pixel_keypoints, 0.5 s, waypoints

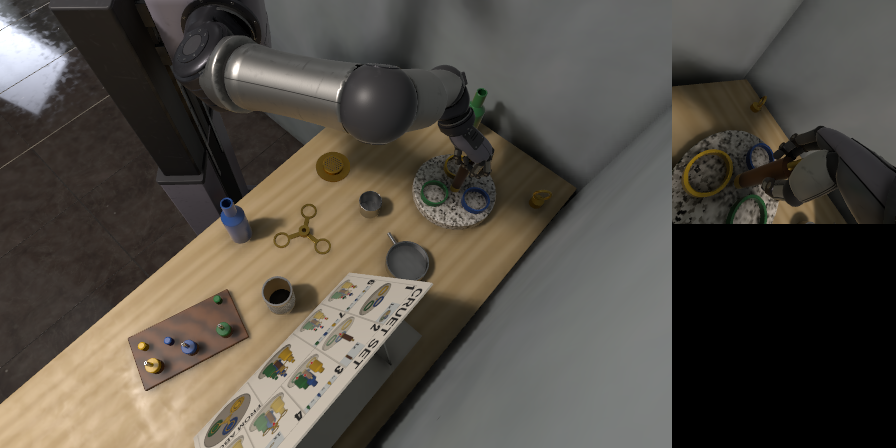R 267 -118 882, -1 41 91, 80 54 -24, 24, tips 13 20 104, 20 57 105, 5 58 105, -8 34 55. Base. Camera 873, 0 -42 -91

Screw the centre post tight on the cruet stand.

R647357500620409495638413504t500503500i500495499m500493500r500500500 B500500500
